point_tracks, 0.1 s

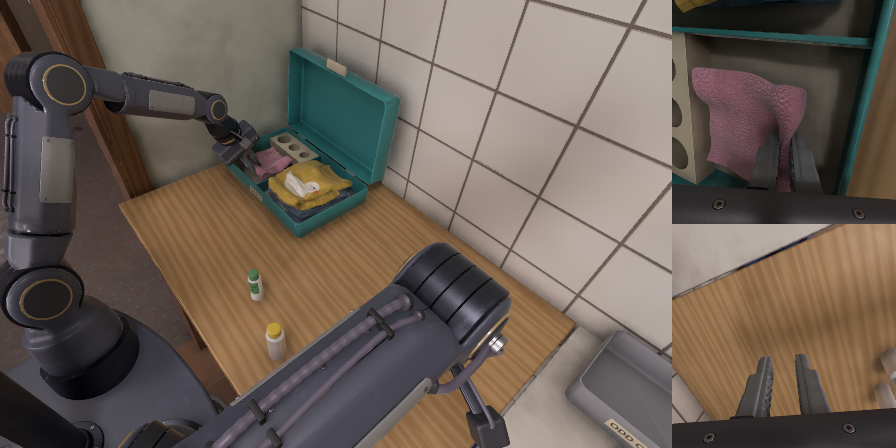R 113 178 477, 12 54 83, -90 41 -13, 20. L -226 -163 1056, 30 46 84, -71 70 -13, 9. Base. Camera 670, 3 -71 -71
0: (434.4, 338.0, 0.377)
1: (439.3, 358.5, 0.479)
2: (411.6, 373.1, 0.474)
10: (230.3, 135.8, 0.956)
11: (249.3, 167.5, 1.054)
12: (257.0, 160.4, 1.058)
base: (0.000, 0.000, 0.000)

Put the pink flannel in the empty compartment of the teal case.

0: (434.4, 337.9, 0.377)
1: (439.3, 358.5, 0.479)
2: (411.6, 373.0, 0.474)
10: (231.3, 137.0, 0.955)
11: (250.4, 168.4, 1.053)
12: (257.4, 162.1, 1.057)
